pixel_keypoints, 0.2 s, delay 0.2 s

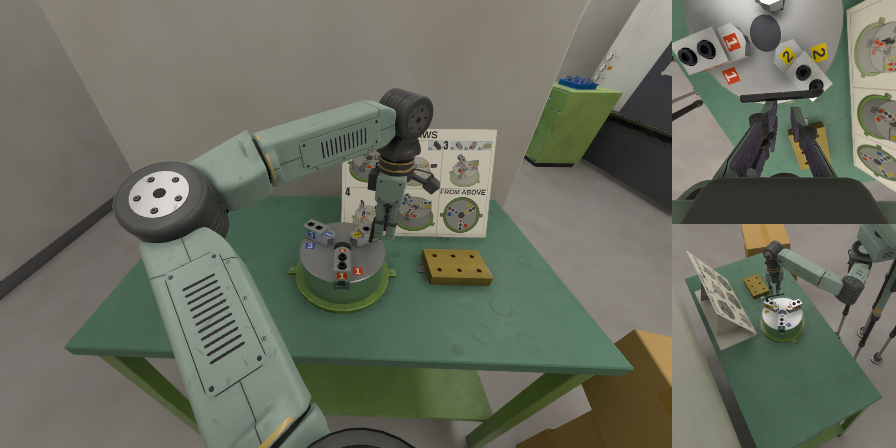R 112 9 573, 0 77 63, 33 -60 73, 17. Base. Camera 528, 0 -78 -63

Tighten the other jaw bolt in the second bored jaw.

R520420562518495552517481553 B500500500
